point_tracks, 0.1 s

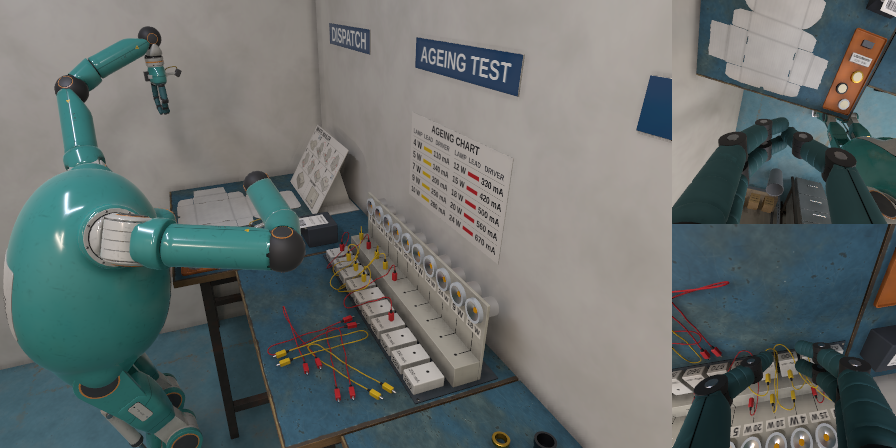R -126 73 1339, 33 74 58, -27 -52 81, 23, tips 0 -21 146, 12 20 147, -12 20 147. L -604 -402 1635, 4 89 45, 54 36 -76, 0, tips 0 6 145, 12 -3 146, -12 -3 146. Base. Camera 824, -3 -89 -45
0: (274.4, 216.9, 1.269)
1: (292.6, 252.5, 1.321)
2: (289.8, 244.1, 1.356)
3: (0.000, -0.021, 0.146)
4: (0.012, 0.020, 0.147)
5: (-0.012, 0.020, 0.147)
10: (156.1, 73.2, 1.581)
11: (164.0, 109.1, 1.627)
12: (162.5, 108.1, 1.642)
13: (0.000, 0.006, 0.145)
14: (0.012, -0.003, 0.146)
15: (-0.012, -0.003, 0.146)
base: (0.000, 0.000, 0.000)

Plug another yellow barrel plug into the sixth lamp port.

0: (271.8, 216.4, 1.268)
1: (286.1, 254.1, 1.318)
2: (288.1, 244.3, 1.353)
10: (156.1, 73.1, 1.581)
11: (164.0, 109.0, 1.627)
12: (162.5, 108.0, 1.643)
13: (0.000, 0.004, 0.144)
14: (0.012, -0.002, 0.146)
15: (-0.012, -0.002, 0.146)
